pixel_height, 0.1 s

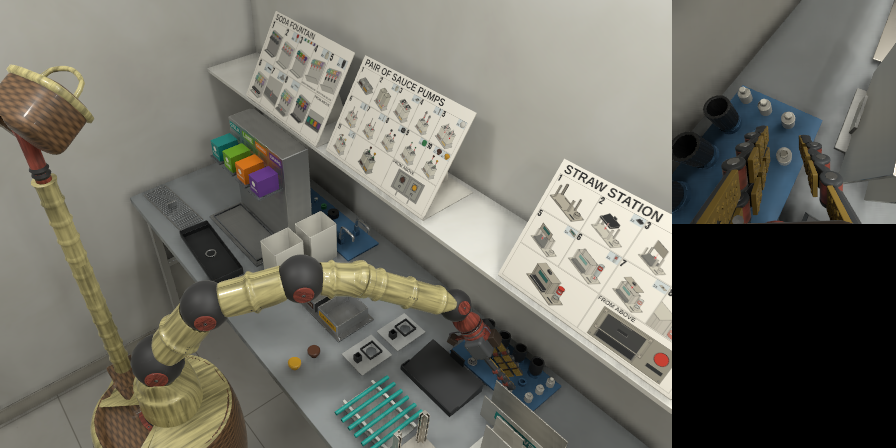R 445 1325 898, 59 77 -24, -38 0 -92, 34. Base. Camera 1398, -1 65 76, 100 2 0

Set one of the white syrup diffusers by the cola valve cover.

R508380053500500500500 B500500500
